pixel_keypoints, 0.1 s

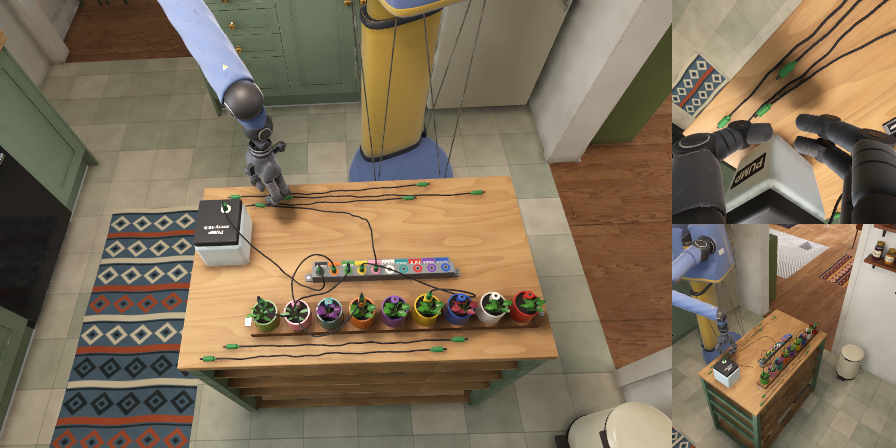R -205 -90 1328, -4 59 81, 72 58 -39, 25, tips 0 -25 158, 15 23 160, -15 24 161. Base. Camera 2071, -4 -50 -87

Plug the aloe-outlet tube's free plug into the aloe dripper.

R418414509420443514427462508t500500500i500500499m500500500 B500500500
